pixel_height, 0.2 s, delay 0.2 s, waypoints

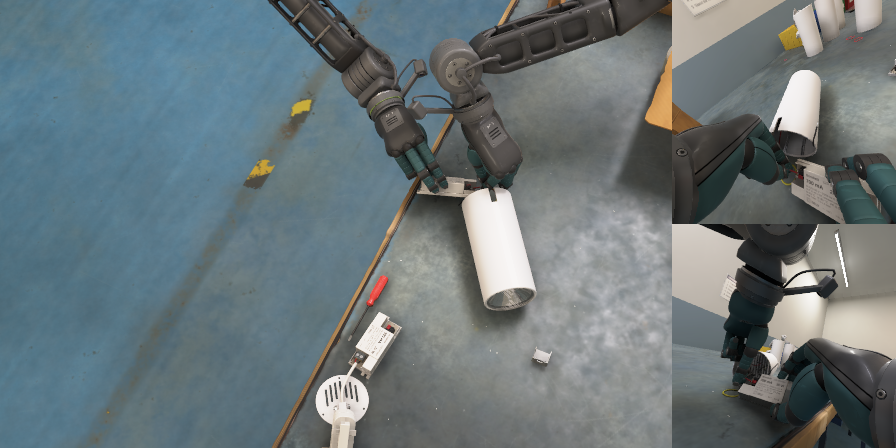R 66 1320 820, 48 63 -61, -1 -69 -72, 34, tips 15 22 124, 23 71 125, 6 71 125, -10 43 56. L 146 1321 802, -4 100 -7, -66 3 75, 0, tips 9 -44 124, 18 -46 124, 6 -44 68, -10 -42 60. Base. Camera 1352, -7 87 49, 100 8 0

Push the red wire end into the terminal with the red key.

R435179032501501501485t503531490i498485496m500487496r500499500 L488187030500500500501t507496499i500503498m500500499r500500500 B500500500
